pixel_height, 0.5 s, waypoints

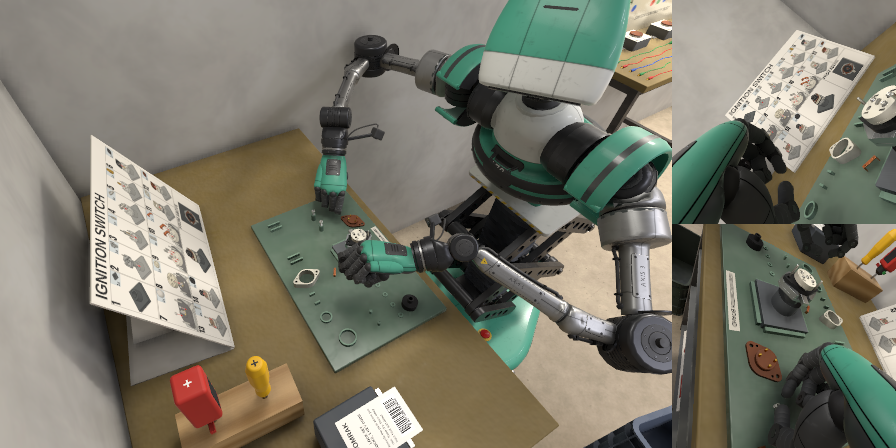R 8 725 713, 1 100 0, -9 0 -100, 1, tips 18 35 106, 18 59 108, 6 43 74, -10 40 66, -21 39 60. L 28 656 446, -59 78 -18, 80 58 -14, 2, tips 18 -35 107, 19 -59 108, 6 -44 74, -10 -40 66, -21 -39 59. Base. Camera 745, 0 74 67, 100 0 0

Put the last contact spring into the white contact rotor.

R337208014500500500499t500500500i500500500m500500500r500500500l501499500 L348279089500500500501t500500500i500500500m500500500r500500499l500500500 B500500500
